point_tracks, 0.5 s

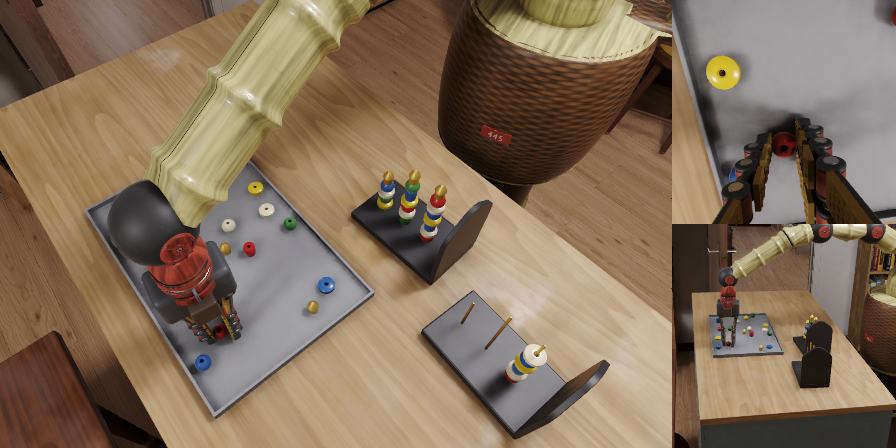R -171 151 667, 0 55 84, 85 -44 29, 21. Base. Camera 668, 0 -55 -83
0: (196.6, 292.0, 0.567)
1: (204.5, 334.1, 0.661)
2: (230.2, 319.9, 0.673)
base: (0.000, 0.000, 0.000)

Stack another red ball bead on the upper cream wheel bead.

0: (197.8, 292.6, 0.567)
1: (206.5, 334.1, 0.661)
2: (230.4, 320.9, 0.672)
